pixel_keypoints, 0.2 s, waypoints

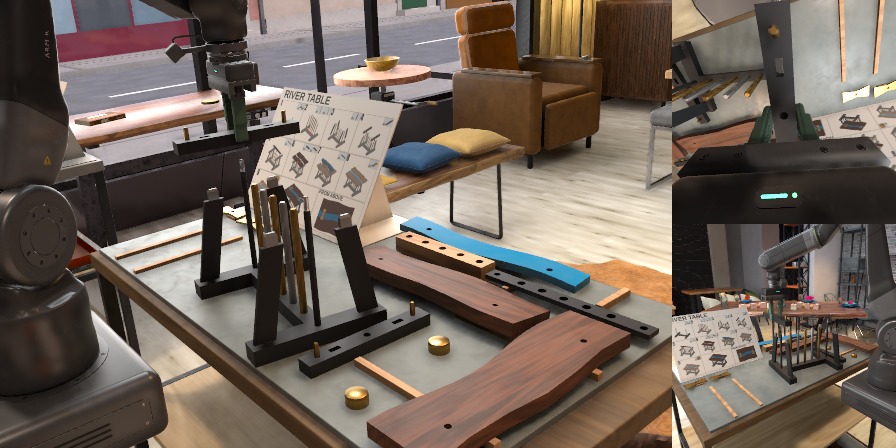R -169 -158 1170, 7 93 35, -46 -28 84, 30. Base. Camera 532, -8 -93 -35

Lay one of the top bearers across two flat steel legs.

R394274491405382501402379480 B500501500
